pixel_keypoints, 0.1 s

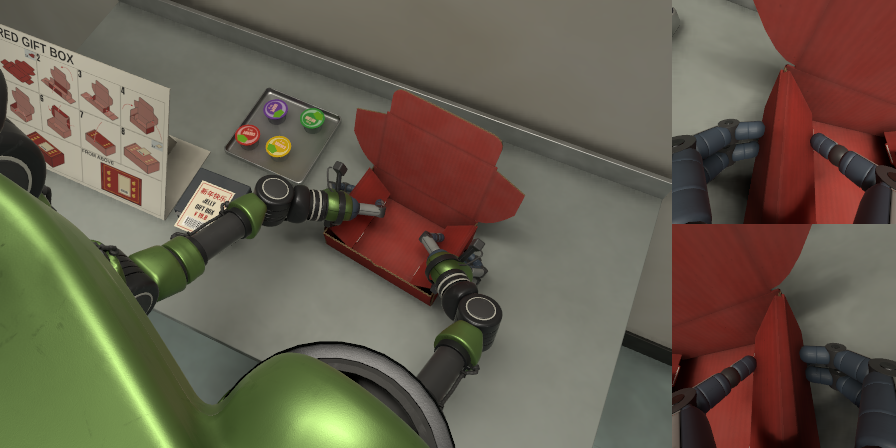R 237 48 1221, 27 -33 90, 80 60 -2, 45, tips 0 -37 136, 12 23 128, -12 27 129. L 64 -54 1278, 57 -16 81, 80 33 -50, 46, tips 0 35 133, 12 -26 128, -12 -30 129. Base. Camera 1147, -2 -45 -89

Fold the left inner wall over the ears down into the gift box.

R609574509603523507626549508t500503499i500500501m500497501 L498476506543471506520458504t500496499i500501502m500503501 B500500500
